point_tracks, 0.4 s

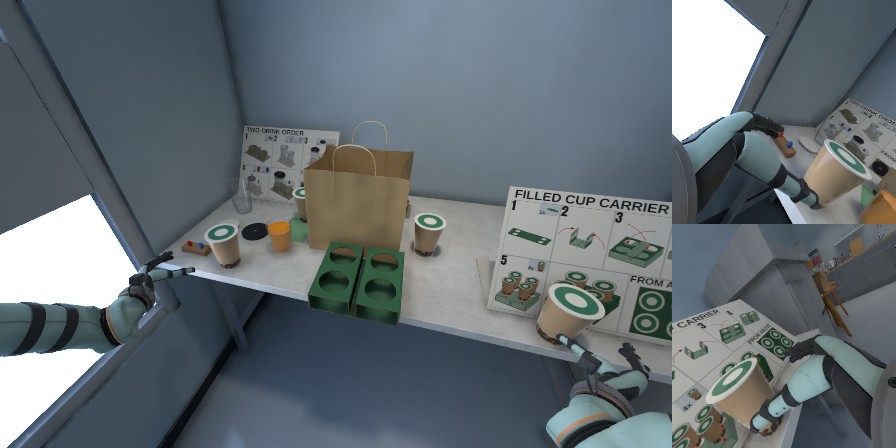R 464 216 475, 23 -35 91, 97 12 -20, 81, tips 12 -10 103, 18 89 104, 3 89 105. L -394 97 665, 55 -28 79, 83 31 -46, 81, tips 13 10 103, 18 -89 104, 3 -90 105. Base. Head 4 22. Camera 549, -1 -82 -57
0: (650.1, 409.6, 0.366)
1: (561.4, 337.5, 0.485)
2: (627.0, 349.3, 0.465)
3: (0.012, -0.010, 0.103)
4: (0.018, 0.089, 0.104)
5: (0.003, 0.089, 0.105)
10: (122.0, 283.6, 0.570)
11: (189.9, 269.5, 0.642)
12: (167.7, 254.3, 0.688)
13: (0.013, 0.010, 0.103)
14: (0.018, -0.089, 0.104)
15: (0.003, -0.090, 0.105)
base: (0.000, 0.000, 0.000)
head: (0.070, 0.384)

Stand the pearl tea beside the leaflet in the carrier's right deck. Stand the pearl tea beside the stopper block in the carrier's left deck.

0: (639.4, 398.2, 0.382)
1: (556.0, 331.1, 0.501)
2: (619.3, 342.2, 0.480)
5: (0.004, 0.089, 0.105)
10: (128.7, 280.4, 0.579)
11: (195.0, 266.8, 0.650)
12: (172.7, 252.0, 0.697)
13: (0.013, 0.011, 0.104)
head: (0.067, 0.384)
